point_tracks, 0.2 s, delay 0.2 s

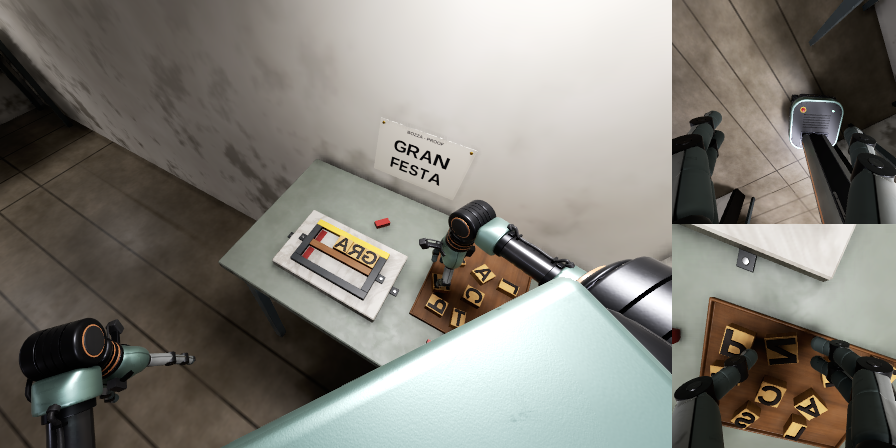R 286 128 807, 0 58 82, 16 -80 57, 57, tips 0 -38 146, 12 37 147, -12 37 147. L -382 313 605, 0 58 81, 91 -33 24, 126, tips 0 75 145, 12 -74 147, -12 -74 147. Base. Camera 1676, 0 -58 -81
0: (452.9, 247.1, 0.710)
1: (439.1, 282.3, 0.785)
2: (438.1, 257.2, 0.830)
3: (0.000, -0.038, 0.146)
4: (0.012, 0.037, 0.147)
5: (-0.012, 0.037, 0.147)
10: (114.9, 363.1, 0.508)
11: (186.8, 358.9, 0.623)
12: (111.6, 390.8, 0.588)
13: (0.000, 0.075, 0.145)
14: (0.012, -0.074, 0.147)
15: (-0.012, -0.074, 0.147)
base: (0.000, 0.000, 0.000)

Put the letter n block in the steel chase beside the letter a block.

0: (460.3, 254.3, 0.721)
1: (446.8, 288.6, 0.796)
2: (444.4, 263.2, 0.841)
3: (0.000, -0.037, 0.146)
4: (0.012, 0.036, 0.147)
5: (-0.012, 0.036, 0.147)
10: (114.8, 362.8, 0.509)
11: (186.7, 358.7, 0.623)
12: (111.6, 390.5, 0.589)
